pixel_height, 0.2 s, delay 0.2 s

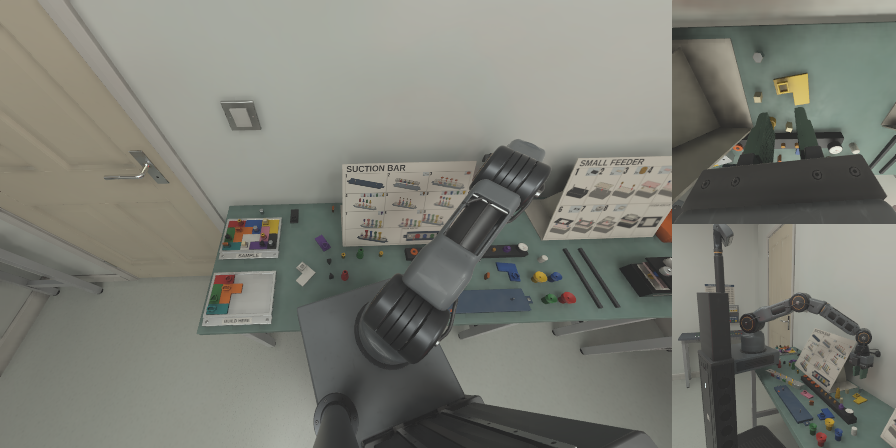R 521 662 537, 0 100 0, 98 0 20, 28. Base. Camera 785, 0 84 54, 100 0 0

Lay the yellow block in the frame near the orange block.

R475205075500500500500 B500500500
